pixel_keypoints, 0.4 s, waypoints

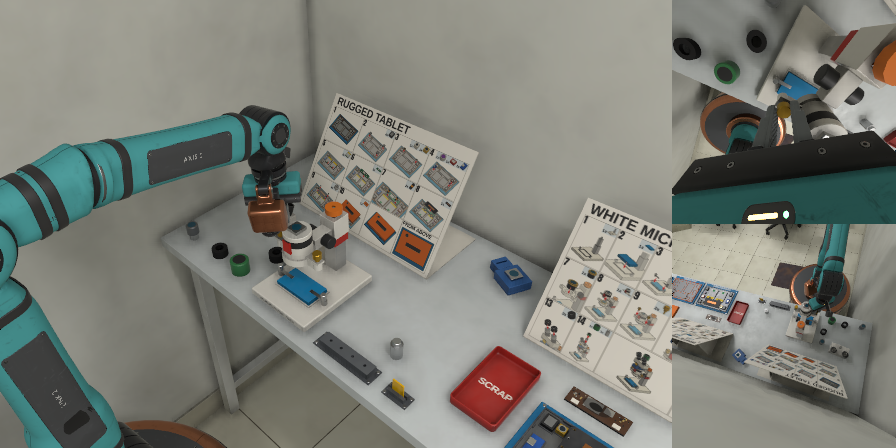R -118 7 1244, 8 81 57, 100 -6 -6, 19. Base. Camera 934, -3 -78 -62

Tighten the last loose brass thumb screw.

R434430501431505501454503500 B500500500
